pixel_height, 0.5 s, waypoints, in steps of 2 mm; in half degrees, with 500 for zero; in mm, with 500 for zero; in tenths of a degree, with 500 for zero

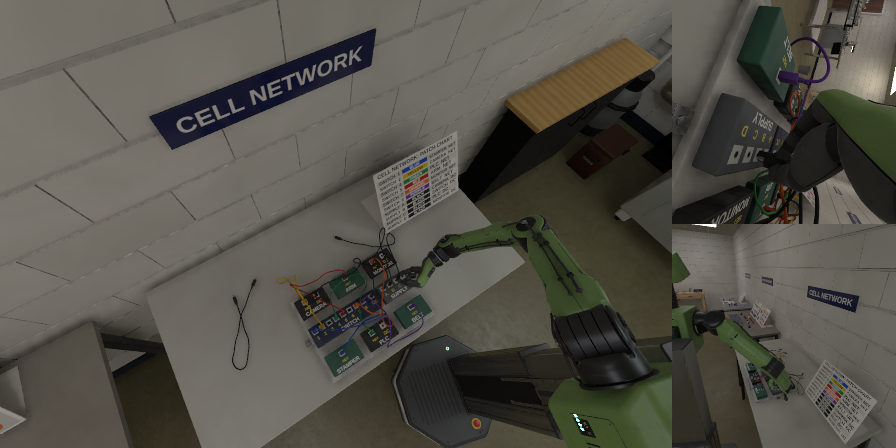R 272 1181 324, -85 52 9, -6 8 -99, 2, tips 17 34 125, 16 57 126, 7 45 63, -10 43 56. Base. Camera 2116, 2 91 42, 100 -2 0

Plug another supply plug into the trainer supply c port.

R399278465500502500498t500509498i501492497m500500500r500500500 B500500500
